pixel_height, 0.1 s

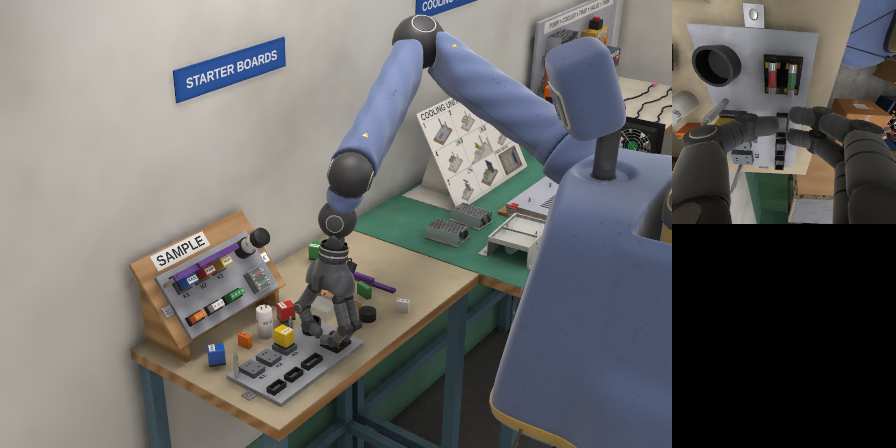R -38 1014 1498, -12 98 -15, 78 0 -62, 9, tips 0 -17 158, 15 14 160, -15 14 160. Camera 1069, -1 45 89, 100 1 0

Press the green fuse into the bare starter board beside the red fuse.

R321343043499500501492t500504500i500495500m500495500
